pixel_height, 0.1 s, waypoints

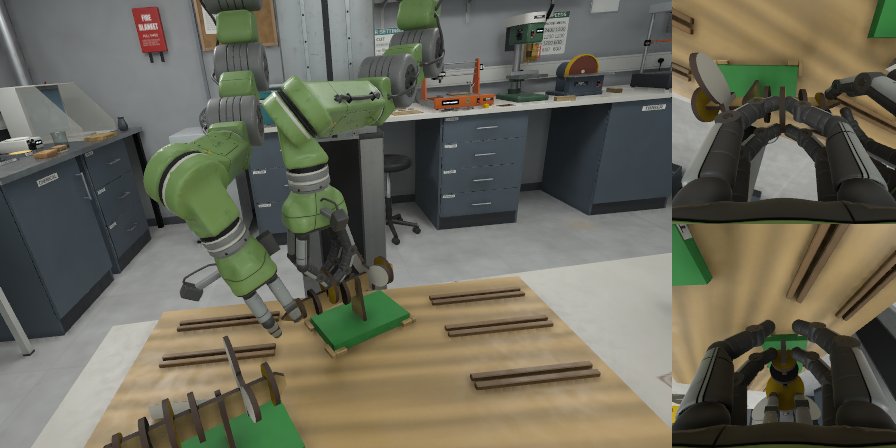R -112 353 489, 31 94 17, -47 -1 88, 18, tips 19 -17 147, 18 17 147, -18 16 147, -18 -16 147. L -41 307 528, 6 100 4, -89 7 -46, 0, tips 18 5 146, 18 -10 146, -18 -8 146, -18 7 145. Base. Camera 442, -3 39 92, 100 8 0

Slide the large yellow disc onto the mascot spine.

R279319083503500496499t500501500i500499500m500500500r500500500 L324274134500500500500t500474483i500535477m500536476r500466477 B500500500
